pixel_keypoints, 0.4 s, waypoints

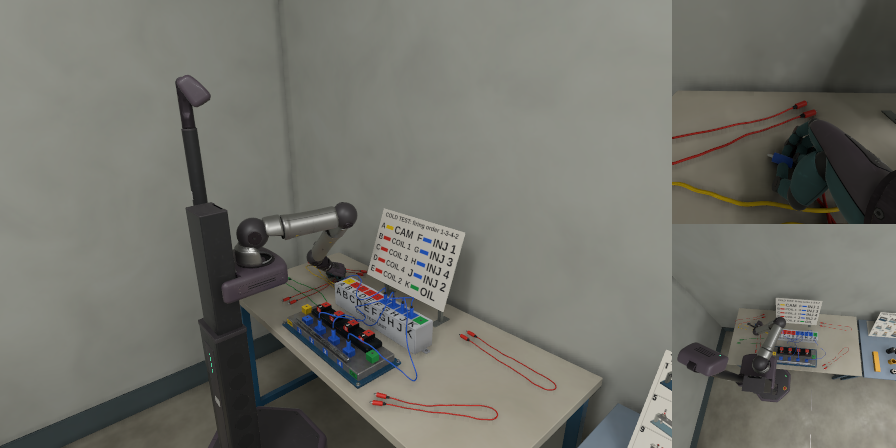R 1 262 2036, -6 67 74, 98 -11 18, 2, tips 18 33 105, 20 56 107, 7 44 72, -10 40 64, -21 40 58. Base. Camera 903, -4 -95 -32

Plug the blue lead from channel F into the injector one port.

R501552498498574498500574497t502518491i503484490m500500496r500500495l500500496 B500500500
